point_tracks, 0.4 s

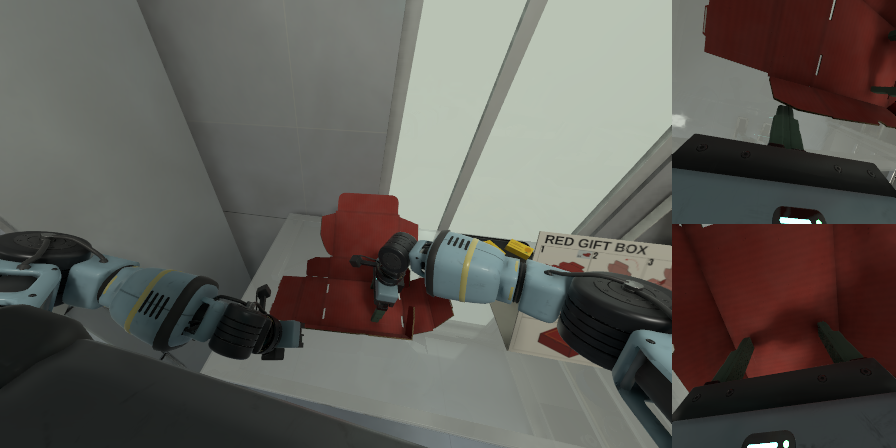R 110 217 630, -14 74 65, 11 -64 76, 90. L -95 277 544, 32 48 82, 95 -16 -28, 0. Base. Head 14 40. Camera 594, 0 -76 -65
0: (386.3, 274.8, 0.552)
1: (374.5, 319.1, 0.589)
2: (373.5, 283.5, 0.672)
10: (267.8, 333.1, 0.446)
11: (299.5, 337.0, 0.542)
12: (292.1, 337.2, 0.547)
base: (0.000, 0.000, 0.000)
head: (0.245, 0.705)

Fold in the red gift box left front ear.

0: (385.1, 280.1, 0.566)
1: (373.6, 323.0, 0.603)
2: (372.9, 287.7, 0.686)
10: (267.9, 333.2, 0.447)
11: (299.5, 337.2, 0.542)
12: (292.1, 337.4, 0.548)
head: (0.247, 0.705)
